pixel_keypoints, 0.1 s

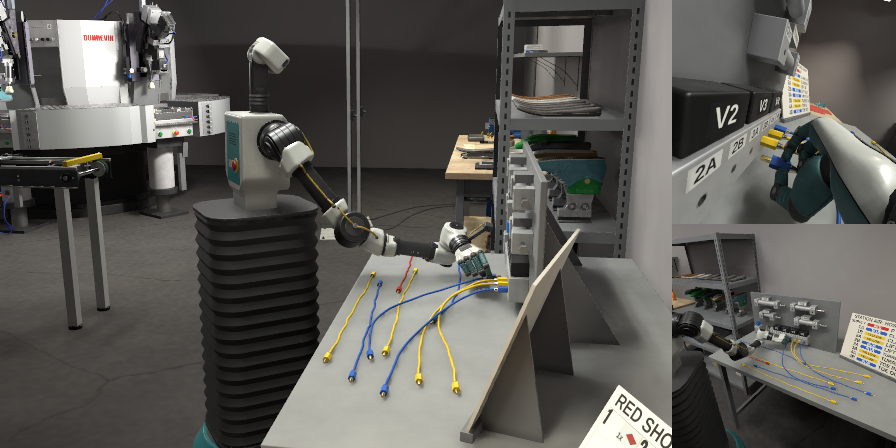R 425 159 1958, 40 84 -37, -17 -33 -93, 3, tips 19 34 106, 20 57 108, 6 45 62, -10 43 56, -22 42 50. Base. Camera 651, -1 -97 -22

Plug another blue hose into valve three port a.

R637527498656583496656581500t501511494i501491495m500500500r500500500l500500500 B500500500
